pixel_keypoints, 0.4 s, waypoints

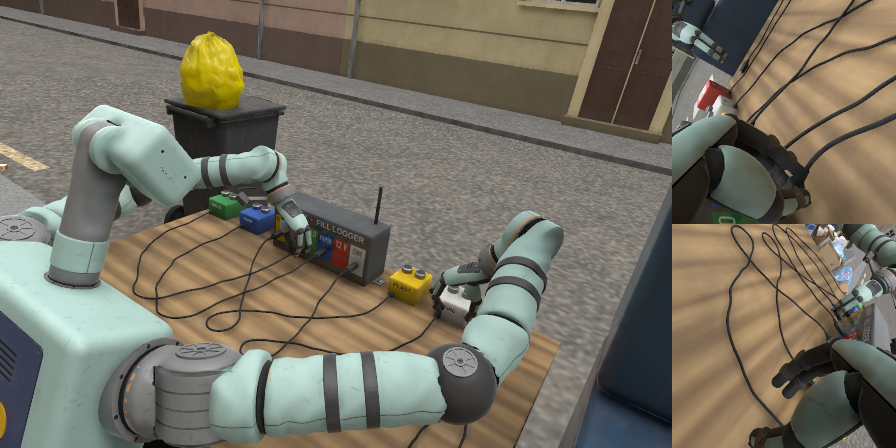R 213 157 853, 0 86 50, -86 -26 44, 38, tips 13 14 104, 20 65 106, 5 65 105. L -91 60 1077, -2 86 51, -77 -34 54, 8, tips 13 -27 104, 21 -46 105, 5 -49 106. Base. Camera 575, 10 -90 -42

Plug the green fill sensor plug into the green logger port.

R655601467660691469630675467t500501501i500500500m500500500 L459468504458534502464539506t502478491i497510496m500511494
